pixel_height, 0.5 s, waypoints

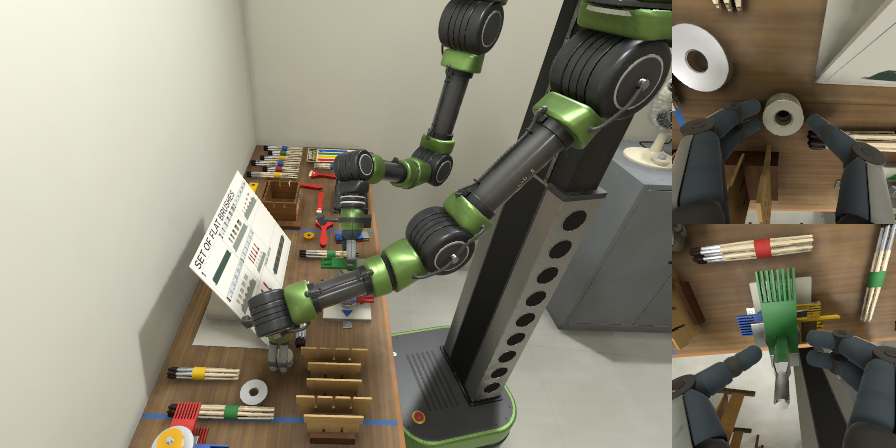R 59 640 740, 1 100 0, 1 0 100, 43, tips 0 -31 129, 12 30 131, -12 30 131. L -94 778 549, 0 100 0, 7 0 100, 52, tips 0 35 145, 12 -34 146, -12 -34 146. Base. Camera 808, 2 59 81, 100 -4 0

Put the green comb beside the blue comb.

R348262152500500501501t500500500i500500500m500500500 L282352031500500500501t500500500i500500500m500499500 B500500500
